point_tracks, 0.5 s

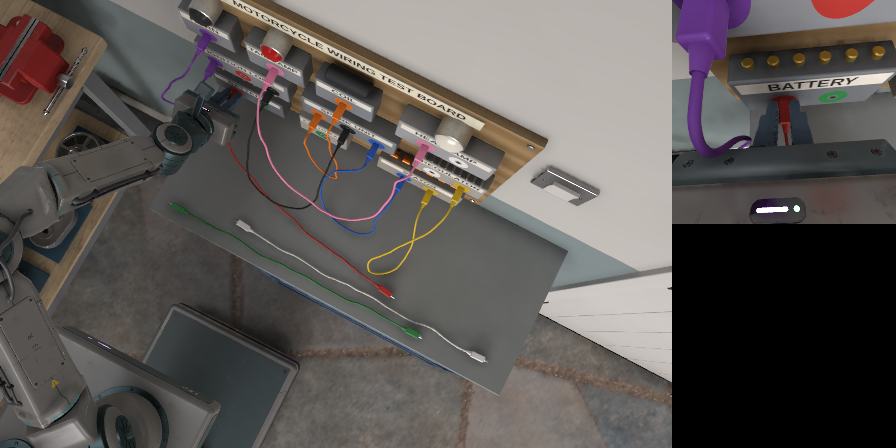R -204 -247 1268, 36 -54 76, 88 47 -8, 12. Base. Camera 1335, 0 -16 -99
0: (198.0, 122.2, 1.176)
1: (222.7, 92.3, 1.269)
2: (237.1, 99.8, 1.266)
base: (0.000, 0.000, 0.000)

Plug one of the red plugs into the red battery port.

0: (201.8, 116.3, 1.182)
1: (229.4, 87.1, 1.272)
2: (238.4, 91.9, 1.270)
base: (0.000, 0.000, -0.001)
